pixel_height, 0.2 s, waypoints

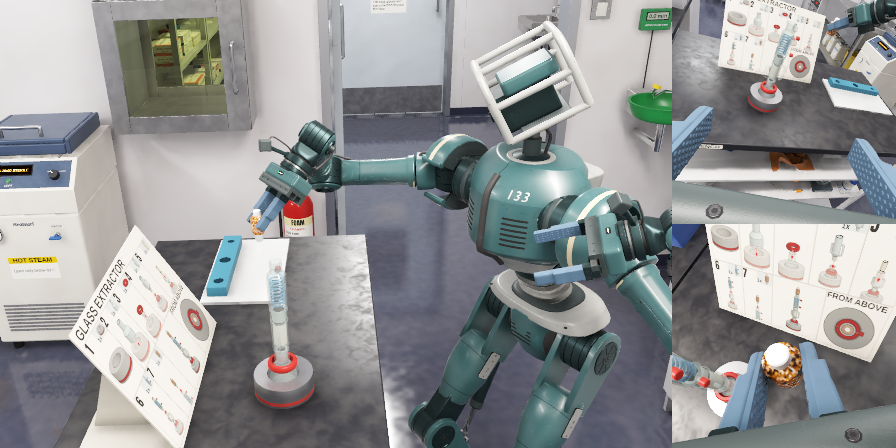R -176 578 1233, -59 69 -41, -57 0 82, 26. L 321 529 965, -91 33 27, 24 -12 96, 110. Base. Camera 887, -1 43 90, 100 3 0

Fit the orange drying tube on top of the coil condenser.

R261222329499500501474 L541256358500500500500 B500500500
